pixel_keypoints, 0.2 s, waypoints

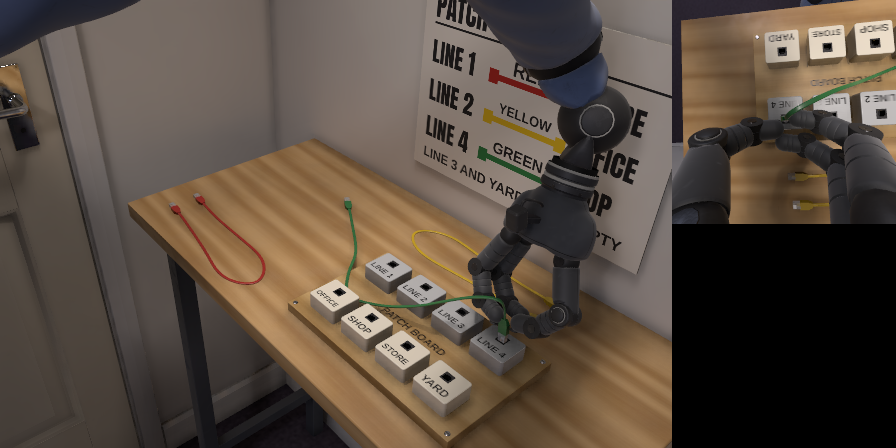R 215 125 801, -28 92 28, -54 -39 74, 0, tips 0 -12 159, 15 15 161, -15 1 156. Base. Camera 605, 1 -83 -55

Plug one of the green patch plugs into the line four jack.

R708517500679657498665642502t500513490i500482490m500498498 B500500500
